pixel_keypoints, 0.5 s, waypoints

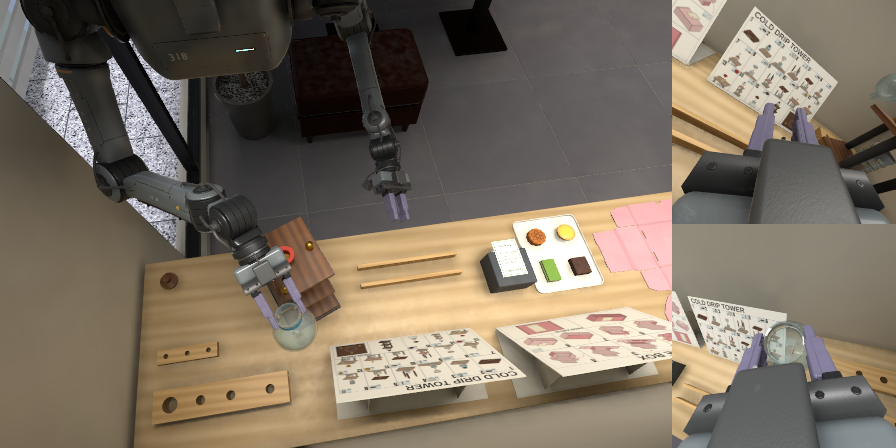R -93 171 727, 46 88 13, -85 48 -23, 48. L 168 -19 1019, 16 94 -30, -87 -1 -49, 26. Base. Camera 1164, 0 -43 -90

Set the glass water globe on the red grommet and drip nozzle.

R406445435454513478428539478 L552428500 B500500500
